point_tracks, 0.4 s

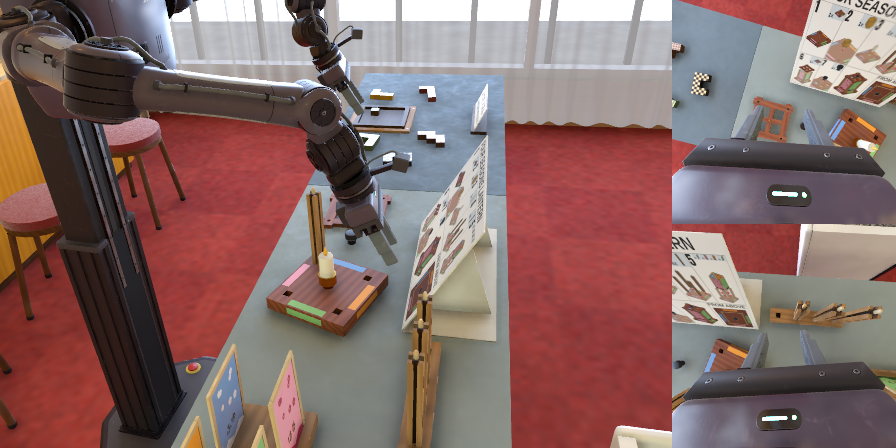R 90 41 1045, 46 76 46, -5 54 -84, 45. L 55 -289 1489, 55 71 43, -3 54 -84, 58. Base. Camera 1694, -6 -84 -54
0: (357.2, 191.5, 0.989)
1: (388.1, 236.1, 1.072)
2: (388.9, 258.5, 1.018)
10: (330.2, 62.0, 1.437)
11: (357.7, 109.3, 1.456)
12: (357.7, 97.3, 1.522)
base: (0.000, 0.000, 0.000)

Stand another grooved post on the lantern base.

0: (381.2, 223.6, 0.985)
1: (413.4, 268.8, 1.060)
2: (409.2, 292.8, 1.007)
10: (330.4, 61.9, 1.437)
11: (357.9, 109.3, 1.456)
12: (357.9, 97.2, 1.522)
